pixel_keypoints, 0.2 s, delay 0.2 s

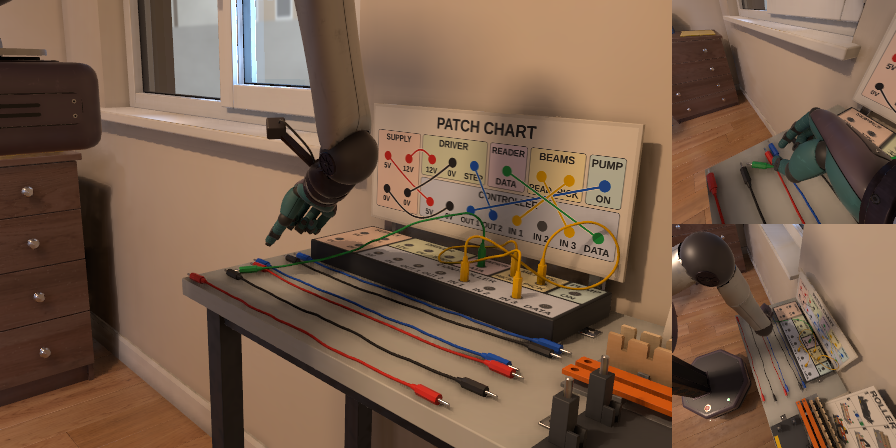R -97 17 1006, -58 74 35, 15 -32 93, 5, tips 16 32 124, 16 62 126, 6 44 74, -10 40 66, -21 39 59. Base. Camera 332, 1 -97 -25

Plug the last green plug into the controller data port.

R470441539425533506424525511t500500500i500501499m500500500r500500500l500500500
